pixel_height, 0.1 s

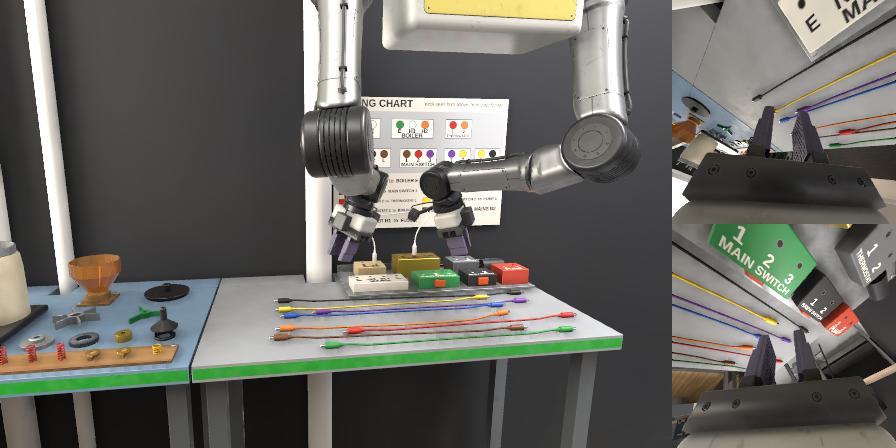R 300 245 1001, 35 93 10, 45 -26 85, 26. L 11 250 957, -36 93 0, 68 26 -68, 26. Base. Camera 368, 0 19 98, 100 0 0

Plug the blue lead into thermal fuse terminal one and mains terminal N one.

R466245128492490485500 L332252125488509513500 B500500500
